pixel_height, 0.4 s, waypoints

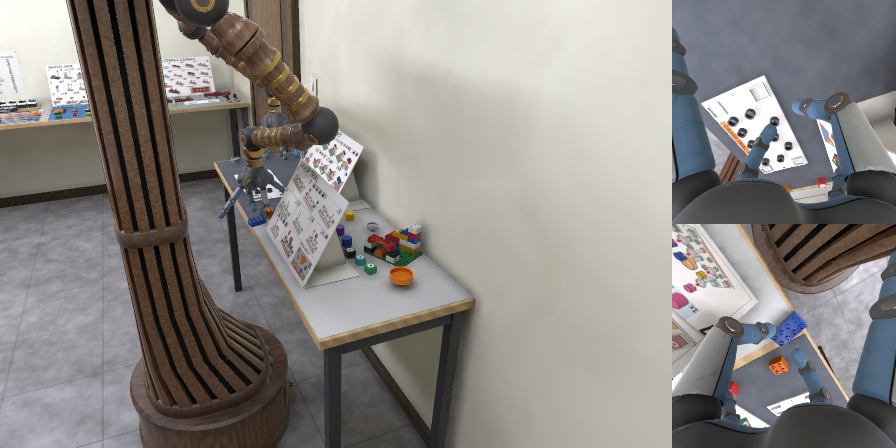R -295 805 1704, 0 100 0, -57 0 82, 40, tips 0 -30 179, 146 0 158, 0 29 178, -146 0 157. L -277 745 2231, 0 100 0, 71 0 71, 40, tips 0 30 179, 146 0 157, 0 -30 178, -146 0 157. Base. Camera 864, 0 45 89, 100 0 0

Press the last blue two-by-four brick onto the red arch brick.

R256216029500500500497t500503500i500500500m500498500r500500501 L276149119500499499501t500500500i499500500m500500500r500500501 B500500500
